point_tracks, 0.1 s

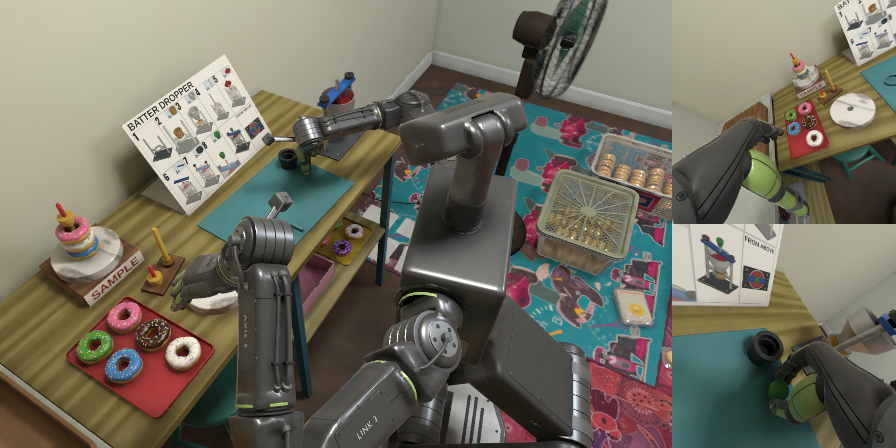R -88 -169 1444, 2 67 74, -6 -74 67, 24, tips 14 21 124, 24 59 126, 6 61 125, -10 41 57, -22 41 52. L -184 124 806, 2 68 74, 95 21 -22, 96, tips 15 12 123, 21 -106 124, 4 -106 125, -13 -107 122, -28 -104 102. Base. Camera 1791, -1 -67 -74
0: (301.9, 131.2, 1.355)
1: (305.0, 169.7, 1.429)
2: (304.7, 159.8, 1.458)
3: (0.014, 0.021, 0.124)
4: (0.024, 0.059, 0.126)
5: (0.006, 0.061, 0.125)
6: (-0.010, 0.041, 0.057)
7: (-0.022, 0.041, 0.052)
10: (206.0, 252.8, 0.718)
11: (254.4, 308.4, 0.794)
12: (189.6, 290.9, 0.819)
13: (0.015, 0.012, 0.123)
14: (0.021, -0.106, 0.124)
15: (0.004, -0.106, 0.125)
16: (-0.013, -0.107, 0.122)
17: (-0.028, -0.104, 0.102)
base: (0.000, 0.000, 0.000)

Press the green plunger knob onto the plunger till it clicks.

0: (301.2, 119.4, 1.328)
1: (304.8, 157.4, 1.407)
2: (303.9, 151.0, 1.426)
3: (0.015, 0.033, 0.122)
4: (0.022, 0.053, 0.124)
5: (0.006, 0.056, 0.124)
6: (-0.010, 0.042, 0.057)
7: (-0.021, 0.041, 0.051)
10: (206.0, 252.7, 0.718)
11: (254.3, 308.3, 0.794)
12: (189.6, 290.8, 0.819)
